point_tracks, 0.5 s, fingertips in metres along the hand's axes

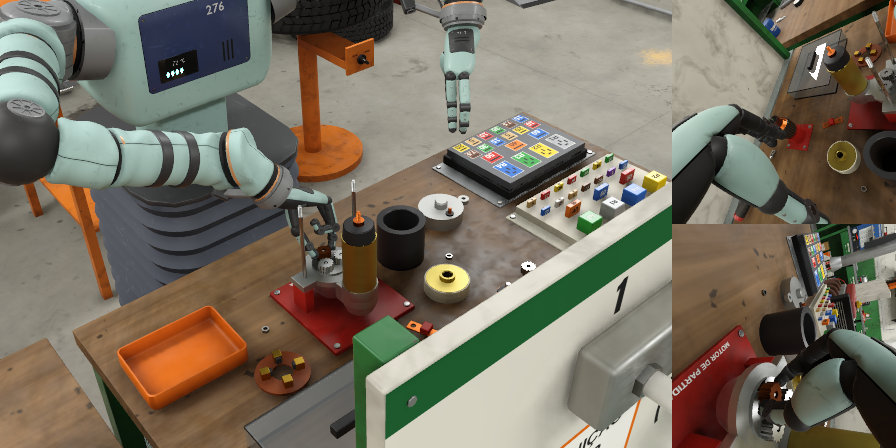R -20 35 1146, 29 92 27, 78 -39 48, 9, tips 13 24 104, 13 54 105, 5 37 57. L 170 -165 1118, 4 80 60, 2 -60 80, 80, tips 13 7 104, 17 -84 106, 3 -86 105. Base. Camera 795, -3 -80 -60
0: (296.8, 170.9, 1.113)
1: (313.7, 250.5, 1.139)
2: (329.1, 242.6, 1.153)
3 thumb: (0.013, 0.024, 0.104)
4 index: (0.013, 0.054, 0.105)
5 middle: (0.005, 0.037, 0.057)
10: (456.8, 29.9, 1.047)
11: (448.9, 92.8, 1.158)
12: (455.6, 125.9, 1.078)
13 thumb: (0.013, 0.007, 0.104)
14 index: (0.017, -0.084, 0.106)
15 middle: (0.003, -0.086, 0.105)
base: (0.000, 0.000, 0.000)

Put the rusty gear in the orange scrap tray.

0: (295.4, 143.5, 1.086)
1: (315.2, 224.4, 1.114)
2: (326.1, 219.0, 1.124)
3 thumb: (0.013, 0.029, 0.103)
4 index: (0.014, 0.049, 0.104)
5 middle: (0.005, 0.037, 0.056)
10: (456.9, 29.9, 1.047)
11: (449.1, 92.7, 1.158)
12: (455.8, 125.9, 1.078)
13 thumb: (0.012, 0.007, 0.104)
14 index: (0.018, -0.087, 0.105)
